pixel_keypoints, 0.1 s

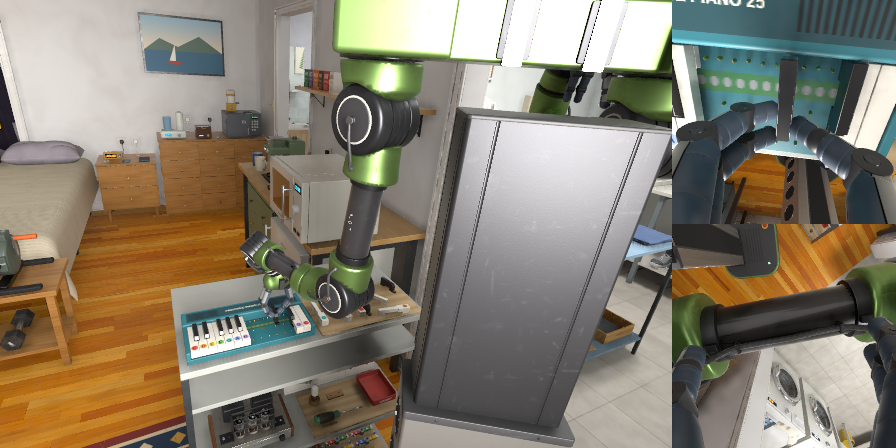R 518 -259 785, -6 92 38, 15 -37 92, 126, tips 0 -75 146, 12 74 147, -12 74 147. L -189 270 1189, -14 92 36, 90 -3 43, 7, tips 0 12 144, 12 -12 145, -12 -12 145. Base. Camera 1641, 6 -92 -38

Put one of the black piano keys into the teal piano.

R768214500 L442585505441634503436635507t500492497i500507498m500509496 B500500500
